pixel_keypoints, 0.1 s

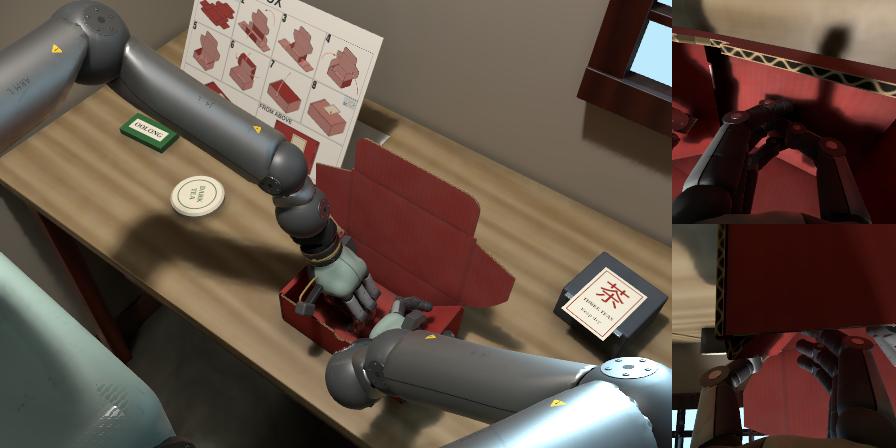R 142 155 1037, 50 -12 86, -79 -48 39, 29, tips 0 -25 144, 23 25 146, 0 22 145, -23 22 145. L 36 148 1127, 36 71 60, -76 -15 63, 0, tips 0 -2 139, 23 1 142, 0 -10 148, -23 8 141. Base. Camera 990, -1 -63 -78

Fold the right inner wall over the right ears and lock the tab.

R561691501604663504588646496t500515495i500491498m500495499r500495499 L492565507513635510524641507t500489493i500506498m500518492r500501499 B500500500
